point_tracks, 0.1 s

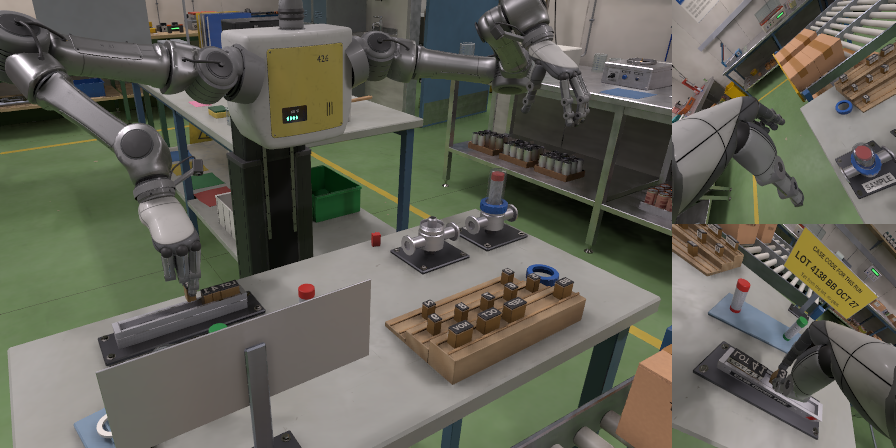R -245 100 865, 1 90 44, 52 37 -77, 5, tips 16 35 134, 17 64 136, 7 49 67, -11 47 60. L 452 -236 1111, 0 90 44, -56 -36 75, 104, tips 9 10 133, 25 -112 135, 7 -113 135, -11 -113 131. Base. Camera 548, -1 -90 -44
0: (177.9, 218.0, 0.812)
1: (185.9, 279.5, 0.875)
2: (190.4, 286.4, 0.856)
3: (0.016, 0.035, 0.134)
4: (0.017, 0.064, 0.136)
5: (0.007, 0.049, 0.067)
6: (-0.011, 0.047, 0.060)
10: (556.4, 54.6, 1.059)
11: (522.3, 107.3, 1.158)
12: (572.2, 119.0, 1.065)
13: (0.009, 0.010, 0.133)
14: (0.025, -0.112, 0.135)
15: (0.007, -0.113, 0.135)
16: (-0.011, -0.113, 0.131)
base: (0.000, 0.000, 0.000)

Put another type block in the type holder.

0: (179.0, 219.9, 0.815)
1: (187.3, 281.8, 0.876)
2: (191.0, 287.4, 0.861)
3: (0.017, 0.050, 0.130)
4: (0.019, 0.050, 0.130)
5: (0.007, 0.049, 0.068)
6: (-0.011, 0.046, 0.061)
10: (556.3, 54.4, 1.059)
11: (522.1, 107.1, 1.158)
12: (572.0, 118.8, 1.066)
